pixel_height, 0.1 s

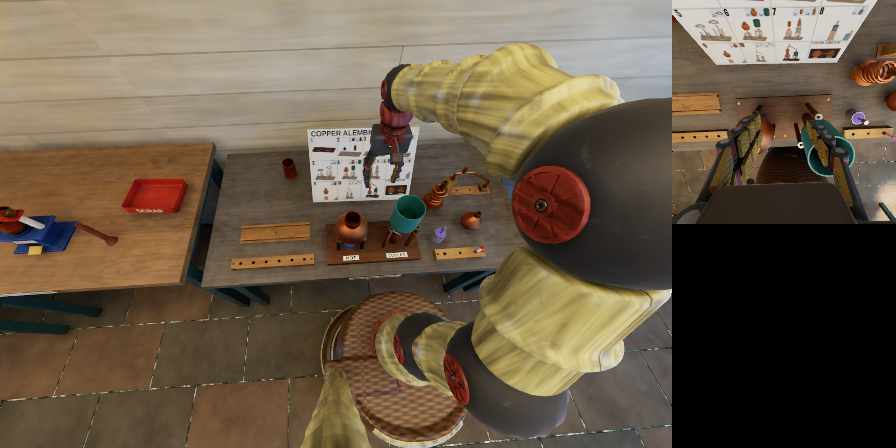R 136 565 459, 1 100 0, 100 -1 7, 68. Base. Camera 872, 0 88 47, 100 0 0

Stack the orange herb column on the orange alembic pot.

R363167307501500501501 B500500500
